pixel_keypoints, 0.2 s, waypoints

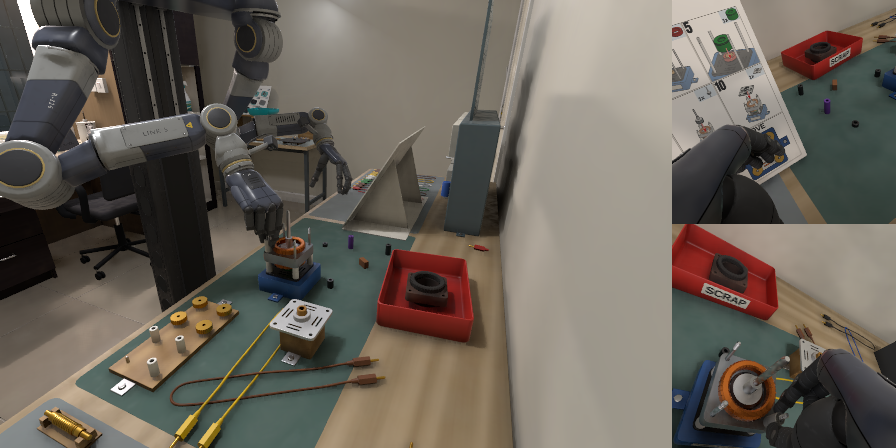R -136 30 669, -1 92 39, 73 27 -62, 3, tips 15 33 124, 16 57 126, 7 45 63, -10 43 56, -22 41 51. L -29 -117 1051, -25 97 3, -82 -23 52, 95, tips 15 8 124, 21 -101 126, 4 -102 125, -13 -102 121, -28 -100 105. Base. Camera 1202, 2 -92 -39

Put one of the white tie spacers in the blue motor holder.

R418404444418494454428501443t500494500i498510499m500501503r500498504l500499502 L499387499474438501506448498t500500500m500500500r500500500l500499500 B500500500
